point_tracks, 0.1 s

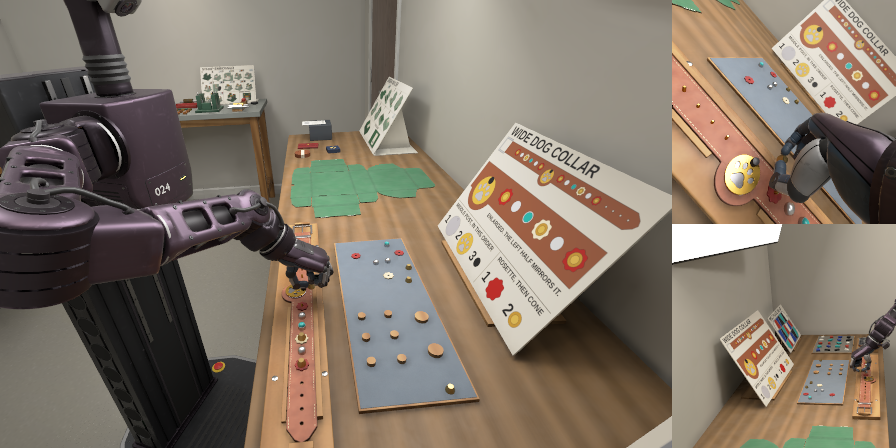R -44 119 656, 4 88 48, 97 -16 20, 3, tips 15 27 90, 15 49 92, 6 37 58, -8 35 51, -18 34 46. Camera 1339, -4 -88 -48
0: (306.3, 231.1, 0.599)
1: (305.5, 287.7, 0.654)
2: (317.7, 285.2, 0.658)
3: (0.015, 0.027, 0.090)
4: (0.015, 0.049, 0.092)
5: (0.006, 0.037, 0.058)
6: (-0.008, 0.035, 0.051)
7: (-0.018, 0.034, 0.046)

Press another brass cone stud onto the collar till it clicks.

0: (297.6, 241.7, 0.585)
1: (297.8, 298.6, 0.640)
2: (308.7, 296.5, 0.644)
3: (0.015, 0.029, 0.090)
4: (0.016, 0.047, 0.090)
